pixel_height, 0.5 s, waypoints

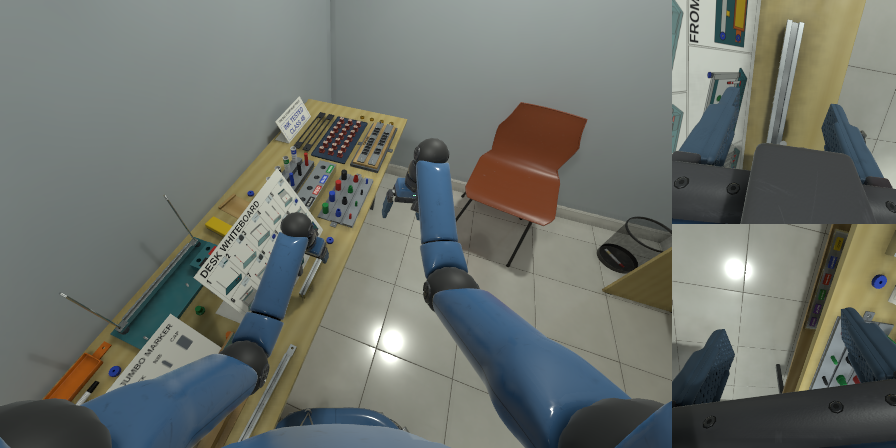R 196 646 553, -12 99 4, -99 -12 -2, 94. L -73 766 487, 10 96 26, 93 0 -37, 75. Base. Head 0 52. Camera 878, 0 78 62, 100 0 0

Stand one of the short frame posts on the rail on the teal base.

L318250074532500487465 B500500500 E500500
